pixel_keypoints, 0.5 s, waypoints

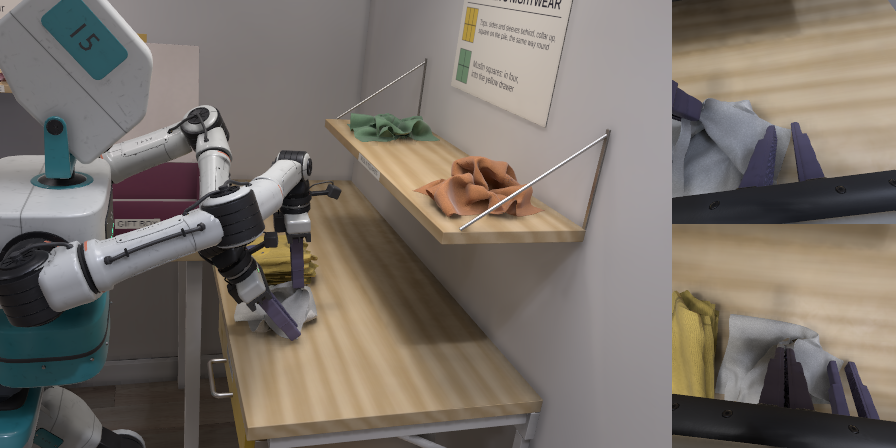R -82 122 1407, 1 92 39, 17 38 -91, 2. L -90 213 1324, 52 72 45, 25 37 -89, 22. Base. Camera 1504, 9 -93 -36

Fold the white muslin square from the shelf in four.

R459507500460579502462588498 L421597502457664504453650500 B500500500
